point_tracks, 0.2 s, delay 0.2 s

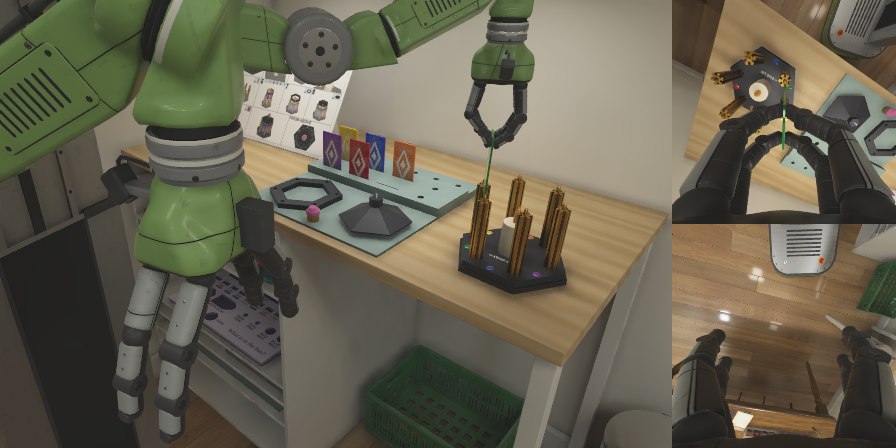R -91 96 410, -1 89 46, 45 -41 79, 126, tips 18 -74 147, 18 74 147, -18 74 147, -18 -74 147. L 257 -143 857, 0 89 45, -97 -10 21, 0, tips 18 6 145, 18 -6 146, -18 -6 145, -18 6 145. Base. Camera 501, 1 -89 -46
0: (202.9, 208.2, 0.354)
1: (150.7, 410.0, 0.352)
2: (270.3, 297.3, 0.468)
3: (0.018, -0.074, 0.147)
4: (0.018, 0.074, 0.147)
5: (-0.018, 0.074, 0.147)
6: (-0.018, -0.074, 0.147)
10: (502.0, 60.1, 0.803)
11: (485.3, 135.2, 0.859)
12: (497.9, 136.1, 0.855)
13: (0.018, 0.006, 0.145)
14: (0.018, -0.006, 0.146)
15: (-0.018, -0.006, 0.145)
16: (-0.018, 0.006, 0.145)
base: (0.000, 0.000, 0.000)

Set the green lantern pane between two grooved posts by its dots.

0: (202.6, 208.1, 0.355)
1: (150.6, 410.0, 0.352)
2: (270.2, 297.1, 0.468)
10: (500.8, 70.2, 0.809)
11: (484.4, 144.1, 0.866)
12: (496.9, 144.9, 0.861)
13: (0.018, -0.025, 0.123)
14: (0.018, 0.038, 0.109)
15: (-0.018, 0.037, 0.110)
16: (-0.018, -0.037, 0.110)
